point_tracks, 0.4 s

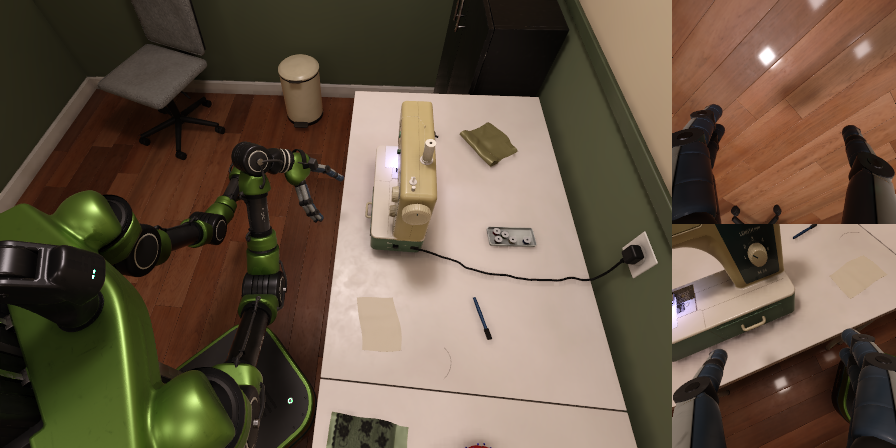R -23 -75 980, 66 60 45, -43 79 -44, 126, tips 0 -73 146, 12 70 147, -12 70 147. L -401 -69 1580, 4 53 85, -78 55 -30, 126, tips 0 75 145, 12 -74 147, -12 -74 147. Camera 1690, -4 -53 -85
0: (295.6, 165.7, 0.926)
1: (338.0, 175.8, 1.012)
2: (314.6, 216.5, 0.947)
3: (0.000, -0.073, 0.146)
4: (0.012, 0.070, 0.147)
5: (-0.012, 0.070, 0.147)
10: (236.1, 190.8, 1.478)
11: (229.2, 216.4, 1.558)
12: (257.7, 198.6, 1.602)
13: (0.000, 0.075, 0.145)
14: (0.012, -0.074, 0.147)
15: (-0.012, -0.074, 0.147)

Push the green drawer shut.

0: (294.0, 164.0, 0.922)
1: (336.8, 174.4, 1.008)
2: (313.2, 215.1, 0.943)
3: (0.000, -0.075, 0.146)
4: (0.012, 0.074, 0.146)
5: (-0.012, 0.074, 0.146)
10: (236.0, 190.8, 1.478)
11: (229.2, 216.4, 1.558)
12: (257.6, 198.6, 1.602)
